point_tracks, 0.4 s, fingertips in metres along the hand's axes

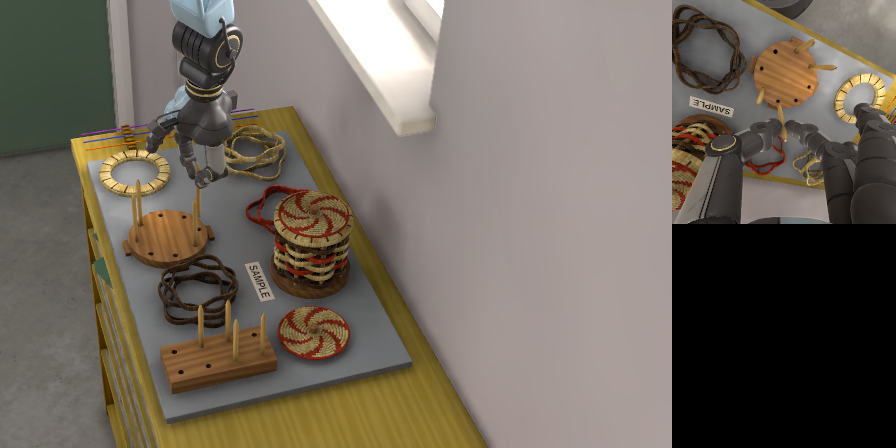R -237 -88 1855, -14 70 69, -61 -62 50, 1, tips 0 -14 174, 30 99 175, 0 10 177, -30 99 175. Base. Camera 1315, 7 -76 -65
0: (200.7, 117.3, 1.772)
1: (199.9, 175.1, 1.850)
2: (193.3, 167.8, 1.860)
3 thumb: (0.000, -0.014, 0.174)
4 index: (0.030, 0.099, 0.175)
5 middle: (0.000, 0.010, 0.177)
6 ring: (-0.030, 0.099, 0.175)
base: (0.000, 0.000, 0.000)

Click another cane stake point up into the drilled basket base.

0: (200.7, 127.8, 1.783)
1: (200.3, 184.3, 1.862)
2: (194.0, 177.4, 1.872)
3 thumb: (0.000, 0.004, 0.165)
5 middle: (0.000, -0.018, 0.161)
